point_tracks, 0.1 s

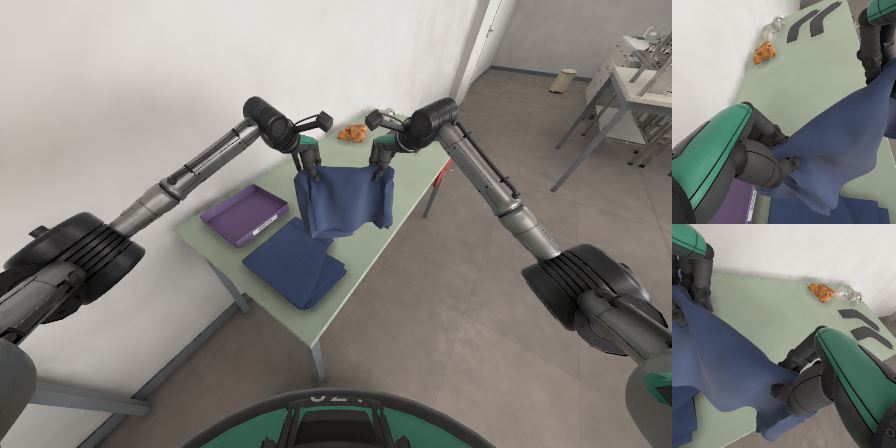R 99 -132 596, -21 68 71, -17 -74 66, 3, tips 14 32 124, 21 49 125, 4 52 124, -12 44 120, -27 78 110. L -53 -131 602, 20 68 70, -18 73 -66, 2, tips 19 -33 124, 22 -52 126, 2 -49 124, -11 -44 120, -27 -49 109. Base. Head 0 46. Camera 1459, 0 -69 -72
0: (389.4, 129.7, 0.512)
1: (373.5, 176.1, 0.589)
2: (371.0, 170.9, 0.604)
3: (0.014, 0.032, 0.124)
4: (0.021, 0.049, 0.125)
5: (0.004, 0.052, 0.124)
6: (-0.012, 0.044, 0.120)
7: (-0.027, 0.078, 0.110)
10: (301.5, 130.8, 0.518)
11: (314.1, 176.7, 0.595)
12: (316.1, 171.9, 0.609)
13: (0.019, -0.033, 0.124)
14: (0.022, -0.052, 0.126)
15: (0.002, -0.049, 0.124)
16: (-0.011, -0.044, 0.120)
17: (-0.027, -0.049, 0.109)
base: (0.000, 0.000, 0.000)
head: (-0.001, 0.799)

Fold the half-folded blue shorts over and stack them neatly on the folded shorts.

0: (389.9, 129.5, 0.512)
1: (373.7, 175.6, 0.590)
2: (371.6, 171.1, 0.603)
3: (0.020, 0.073, 0.102)
4: (0.018, 0.024, 0.111)
5: (0.005, 0.041, 0.119)
6: (-0.012, 0.042, 0.119)
10: (301.8, 130.6, 0.518)
11: (314.4, 176.3, 0.595)
12: (316.1, 171.9, 0.609)
13: (0.021, -0.076, 0.100)
14: (0.018, -0.024, 0.111)
15: (0.005, -0.039, 0.119)
16: (-0.011, -0.043, 0.118)
17: (-0.028, -0.049, 0.109)
base: (0.000, 0.046, -0.049)
head: (0.000, 0.799)
